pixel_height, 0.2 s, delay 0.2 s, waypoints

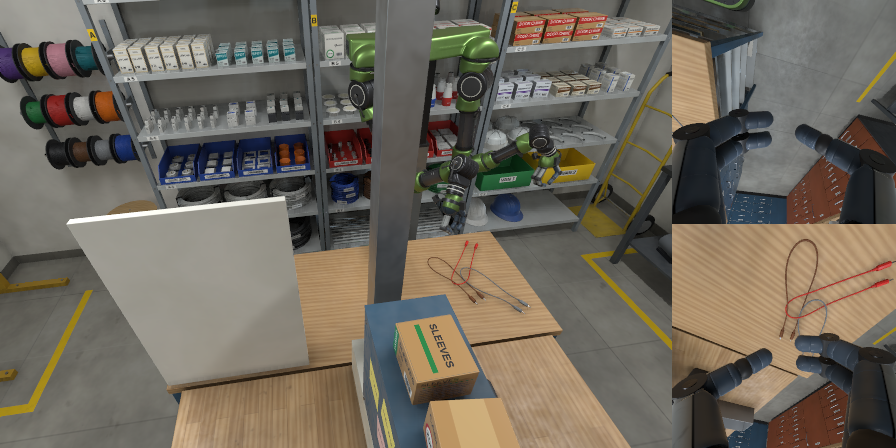R 395 871 1023, 12 98 -16, 71 3 70, 22, tips 0 -20 129, 12 19 131, -12 19 130. L 873 892 1340, 7 97 -21, 95 0 31, 22, tips 0 20 130, 12 -19 131, -12 -19 130. Base. Camera 1113, -2 63 78, 100 3 0

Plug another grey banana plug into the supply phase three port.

R452231243500500500501t500499501i500500500m500501500 L544184222500501500500t500500500i500499499m500499500 B500595500
